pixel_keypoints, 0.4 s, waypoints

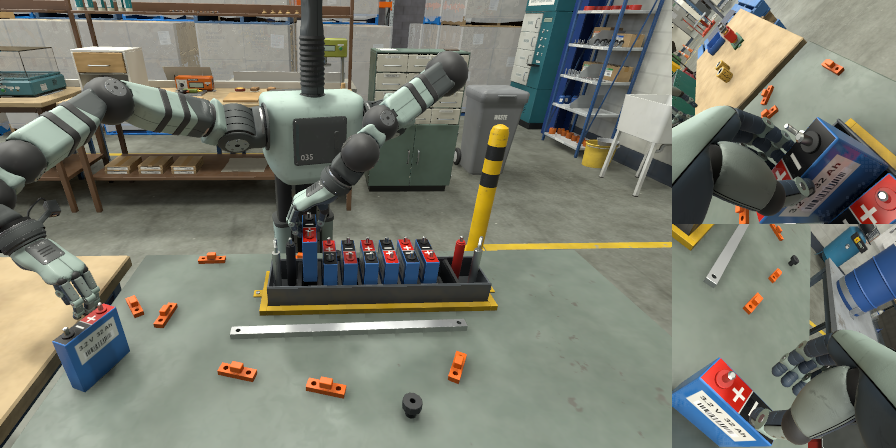R -422 128 630, -1 88 47, 94 17 -29, 33, tips 13 17 104, 18 62 106, 4 62 105, -11 62 102. L -56 7 815, -2 82 57, 100 -1 5, 24, tips 13 -22 105, 19 -58 105, 4 -58 105, -11 -58 102. Base. Camera 572, 2 -88 -47

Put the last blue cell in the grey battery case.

R226542526236626525262639523t500497500i500503500m500503500r500503500 L471434505479509502466508504t504464483i498522492m500514494r501507498 B500500500
